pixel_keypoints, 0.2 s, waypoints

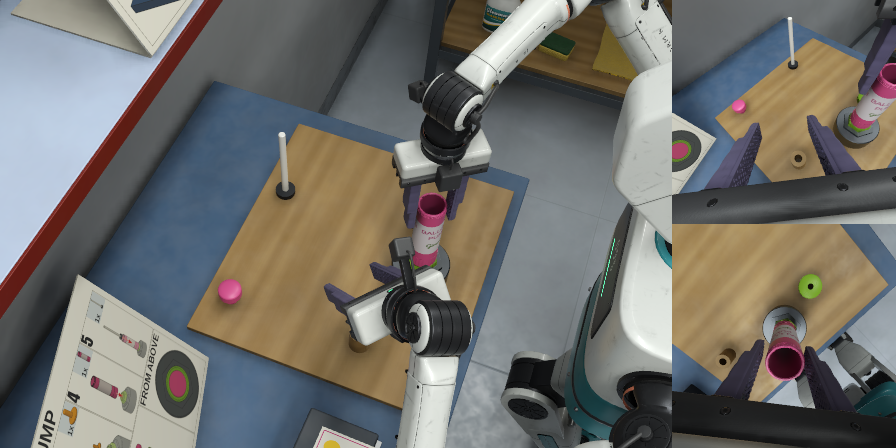R 146 -15 1252, -1 55 84, 97 -19 14, 55. L 27 84 1156, -35 -13 93, 88 -39 27, 64. Base. Camera 1239, 1 -55 -84

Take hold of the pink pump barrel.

R601414500583511490601458511 L552614501543569501492605500 B500500500
